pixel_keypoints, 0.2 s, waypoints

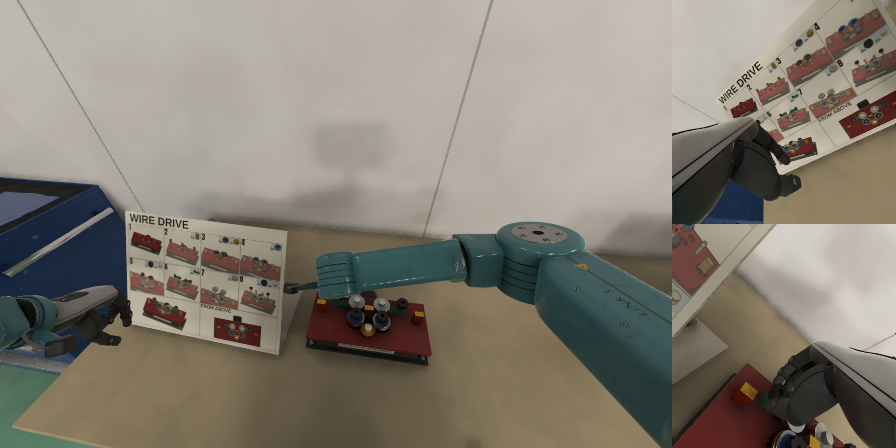R 4 173 587, -1 79 61, 18 -60 78, 17, tips 16 30 124, 24 61 125, 6 62 125. L -408 200 452, 0 79 61, 10 61 -79, 9, tips 15 -29 125, 15 -64 125, 6 -44 74. Base. Camera 598, 0 -79 -61

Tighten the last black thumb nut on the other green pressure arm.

R501553499500608510502599488t503534485i497483494m499484492 L244597502279669496290643506t500500500i500500500m500500500 B500500500
